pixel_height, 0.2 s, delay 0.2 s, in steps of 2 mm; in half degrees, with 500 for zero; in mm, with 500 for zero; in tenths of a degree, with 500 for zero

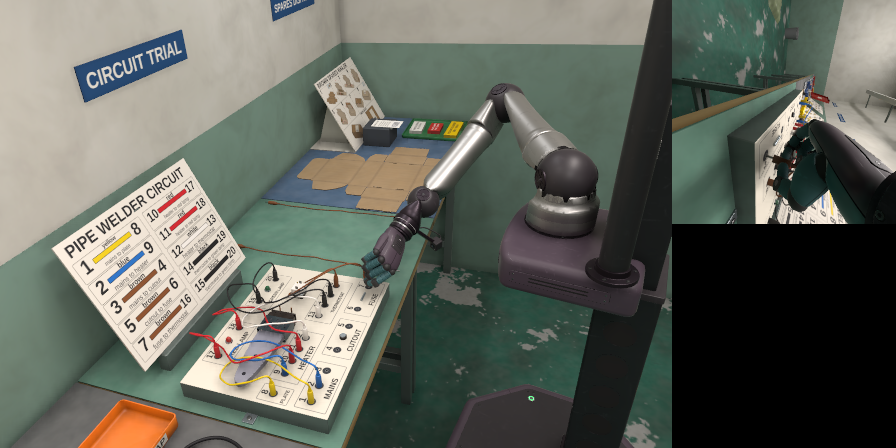R 12 746 1027, -80 60 0, 0 0 -100, 0, tips 18 35 106, 19 55 108, 6 45 63, -10 43 56, -22 41 51. Base. Camera 1591, -3 50 87, 100 7 0

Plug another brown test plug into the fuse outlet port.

R363279421500500500501t501508496i501491495m500500500r500500500l501499501 B500500500
